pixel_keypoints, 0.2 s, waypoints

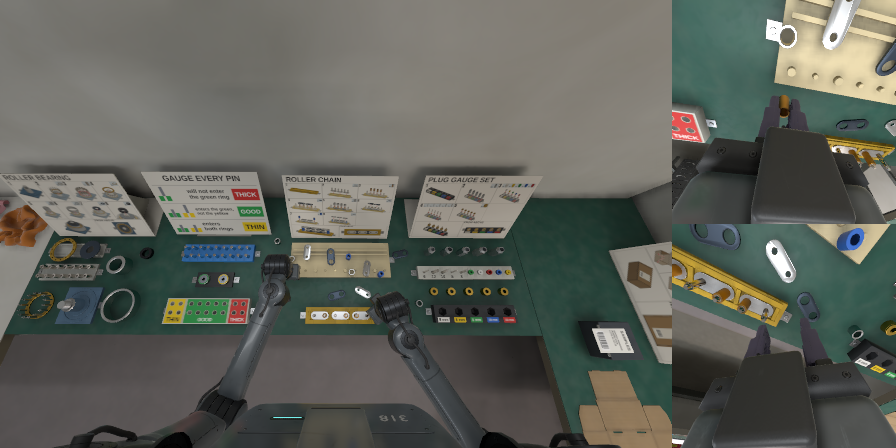R 146 296 784, -1 37 93, 79 -57 23, 45. L -173 200 856, 0 36 93, 100 0 0, 16. Base. Head 0 69. Camera 950, 0 -36 -93

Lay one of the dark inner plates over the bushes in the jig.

R554620541541632534552611537 L459585470469590474461590474 B500500500
